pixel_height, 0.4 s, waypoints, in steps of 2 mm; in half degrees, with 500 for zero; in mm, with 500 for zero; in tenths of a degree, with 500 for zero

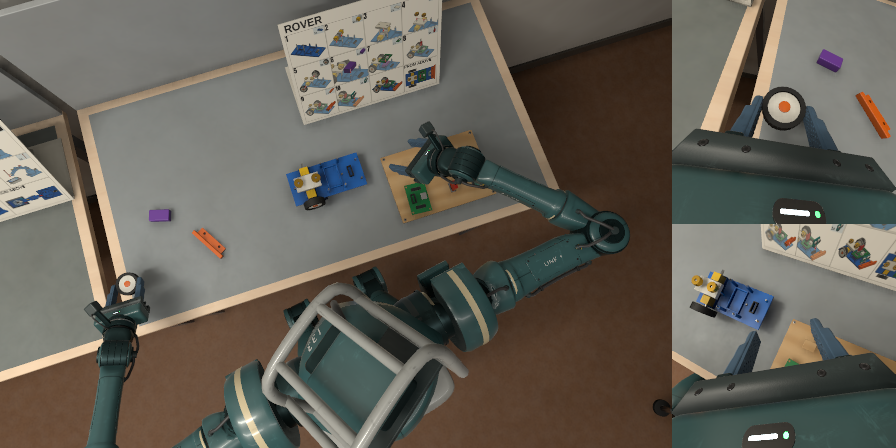R 172 1038 354, -49 79 36, 60 0 80, 71. L -530 1129 33, -23 64 73, 95 0 30, 57. Base. Camera 2008, 0 99 17, 100 0 0

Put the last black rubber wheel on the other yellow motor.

R403154485 L127286440500500500490 B501511422
